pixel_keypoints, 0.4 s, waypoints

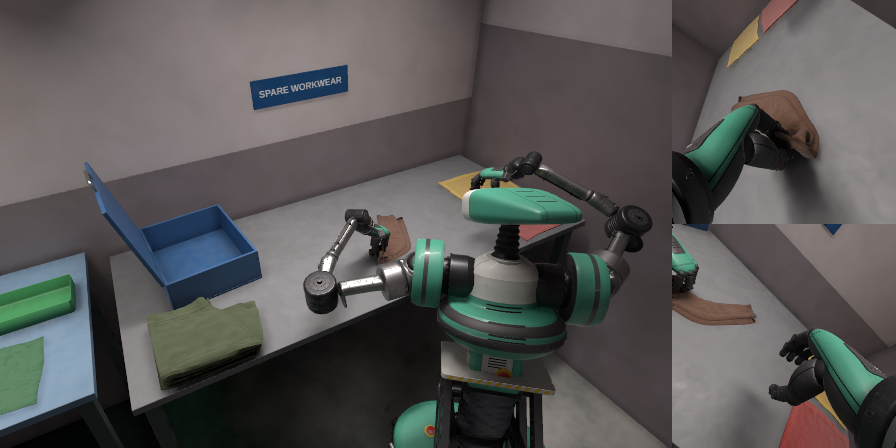R 523 -103 1577, -10 74 67, -66 -55 51, 48, tips 15 15 125, 21 79 126, 4 78 126, -13 79 121, -27 81 109. L 160 103 1617, 1 83 56, -76 37 -53, 2, tips 15 -35 125, 22 -53 126, 4 -52 126, -13 -47 122, -28 -49 109. Base. Camera 1003, -4 -84 -55

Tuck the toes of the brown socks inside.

R655415500651462502637450499t500500500m500500500r500500500l500500500 L546497503541539501543538497t505464482i497521491m500510495r500501500l500500500 B500500500
